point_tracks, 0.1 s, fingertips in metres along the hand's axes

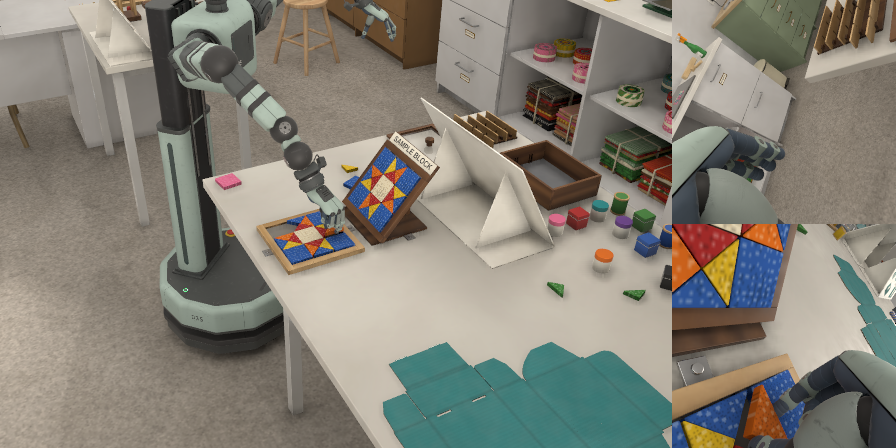R -10 8 1803, 0 81 58, 76 37 -53, 10, tips 12 23 105, 13 55 105, 6 37 56, -8 35 50. L 142 -636 2440, -1 81 58, -99 -10 13, 81, tips 13 10 103, 18 -89 104, 3 -89 105, -11 -90 102. Base. Camera 1929, 0 -82 -57
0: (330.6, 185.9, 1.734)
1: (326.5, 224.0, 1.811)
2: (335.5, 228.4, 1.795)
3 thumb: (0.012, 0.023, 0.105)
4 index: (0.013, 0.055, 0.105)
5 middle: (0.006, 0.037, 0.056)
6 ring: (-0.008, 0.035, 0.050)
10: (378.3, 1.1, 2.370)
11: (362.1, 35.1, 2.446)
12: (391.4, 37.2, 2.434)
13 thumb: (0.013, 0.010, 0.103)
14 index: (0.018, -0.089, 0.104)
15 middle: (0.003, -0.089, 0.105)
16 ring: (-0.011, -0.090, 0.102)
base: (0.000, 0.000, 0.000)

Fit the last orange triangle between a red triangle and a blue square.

0: (330.7, 185.5, 1.735)
1: (328.0, 224.3, 1.810)
2: (334.0, 227.3, 1.799)
3 thumb: (0.013, 0.029, 0.103)
4 index: (0.013, 0.049, 0.104)
10: (378.4, 1.1, 2.370)
11: (362.1, 35.1, 2.446)
12: (391.5, 37.2, 2.434)
